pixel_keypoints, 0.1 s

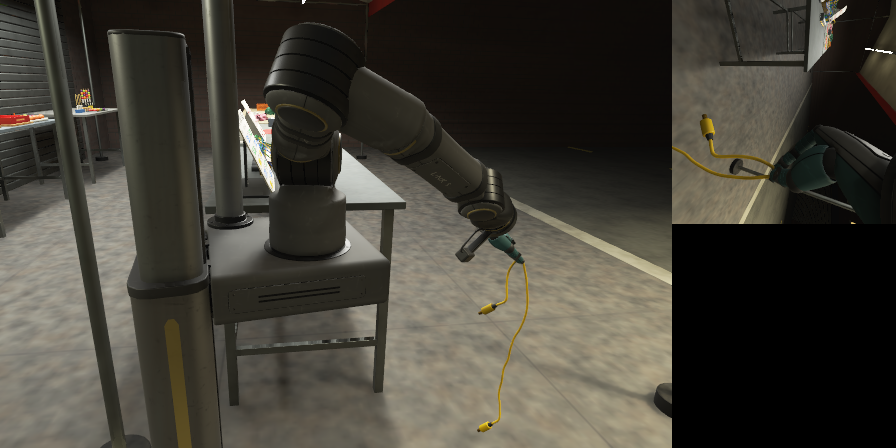R 326 60 777, 70 68 25, -4 -31 95, 0, tips 13 35 104, 15 44 106, 5 38 52. Base. Camera 1203, 2 -95 -31

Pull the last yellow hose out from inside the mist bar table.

R638480500t501517493i502482492m500500500 B503501500
